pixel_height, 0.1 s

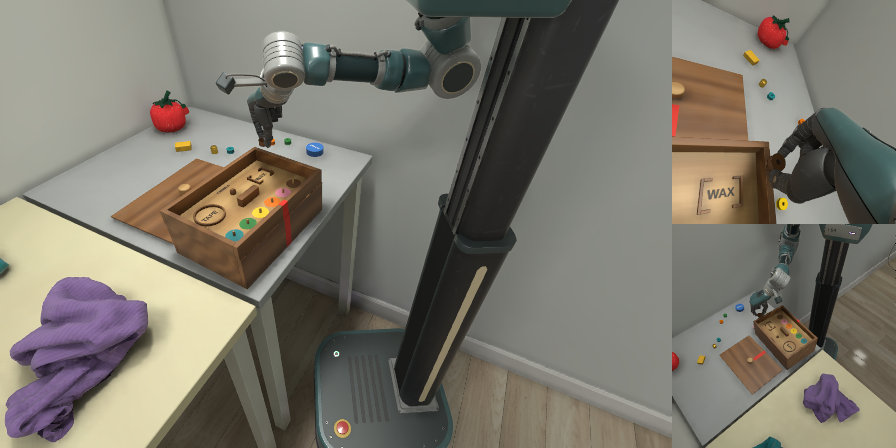R -151 400 724, 0 100 1, -51 -1 86, 7, tips 15 32 124, 16 63 125, 7 45 63, -10 42 57, -22 41 51. Base. Camera 550, 2 67 74, 100 -3 0

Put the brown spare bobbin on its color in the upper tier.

R278149148500502500493t501511497i502489497m500500500r500500499l500500500 B500500500
